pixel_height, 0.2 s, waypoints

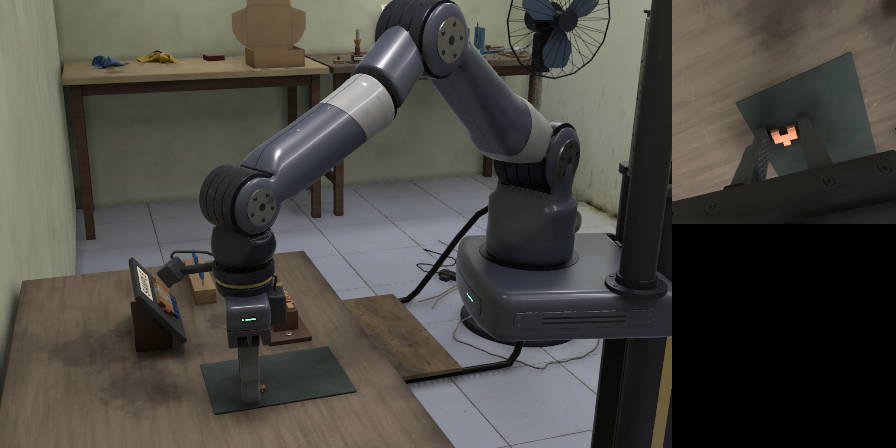R -102 473 825, 1 100 0, -18 0 98, 34. Camera 490, 0 32 95, 100 0 0

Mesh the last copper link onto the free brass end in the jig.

R249380018500501500492
